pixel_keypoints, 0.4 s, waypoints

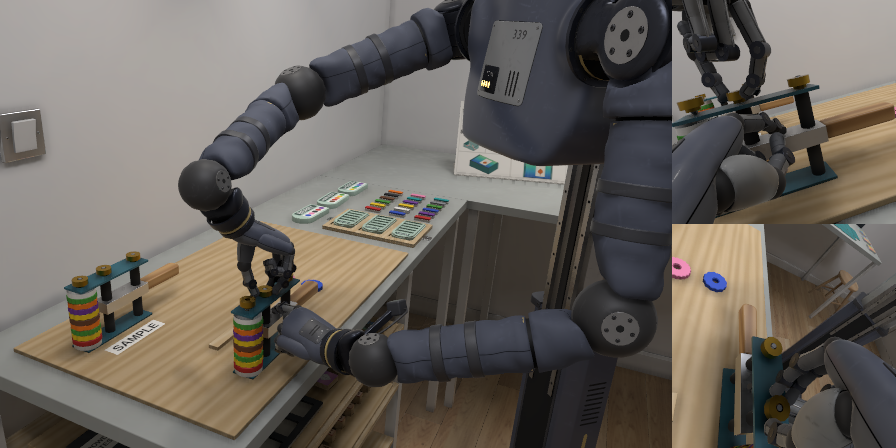R -119 104 944, -4 94 35, 80 -18 57, 19, tips 14 29 124, 24 64 125, 6 64 125, -10 40 64, -21 40 58. L -66 199 981, -26 45 86, 75 65 -11, 0, tips 33 -78 94, 29 -109 121, 6 -40 64, -10 -37 59, -22 -38 54. Camera 1423, 4 -94 -35

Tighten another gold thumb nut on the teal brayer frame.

R427491501420591515434594486t502511497i499494499m500496499r500500496l501501497 L477647505466687503457676503t500500500i494526505m500500500r500500500l501501500
